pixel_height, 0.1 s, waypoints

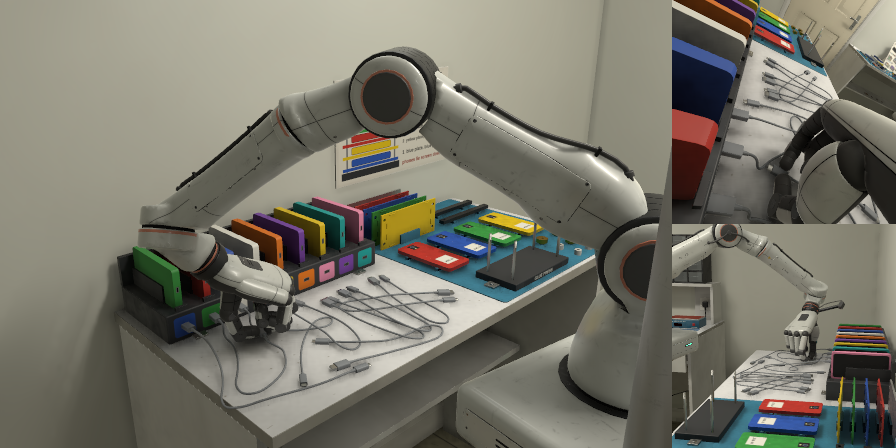R -138 570 1000, 2 99 11, 93 -6 37, 0, tips 24 51 154, 26 78 156, 9 62 94, -14 58 83, -30 58 75. Base. Camera 572, -1 34 94, 100 2 0

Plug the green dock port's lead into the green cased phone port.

R247342012506500505500t501506498i501495498m500502495r500502497l500501498 B501499500
